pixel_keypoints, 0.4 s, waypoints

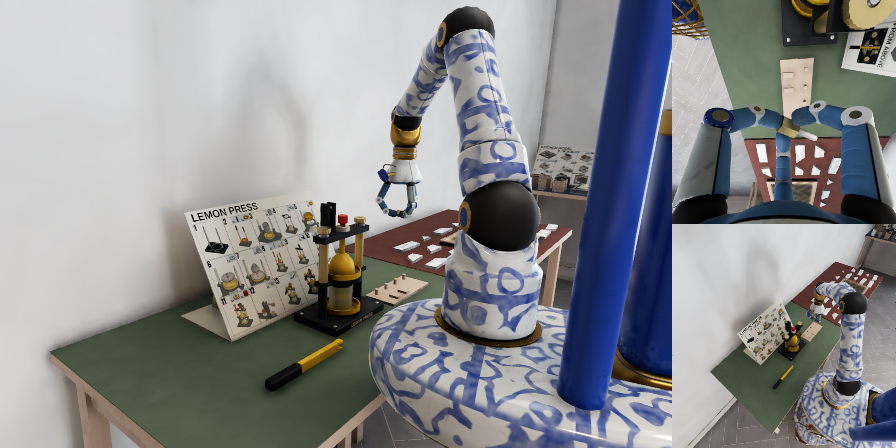R 167 -17 1153, -2 98 21, -33 -21 92, 15, tips 0 -12 131, 16 9 131, -15 8 132. Base. Camera 493, 2 -97 -24

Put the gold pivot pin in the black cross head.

R548411495550482503543481484t500502499i492498495m507497496 B500500500
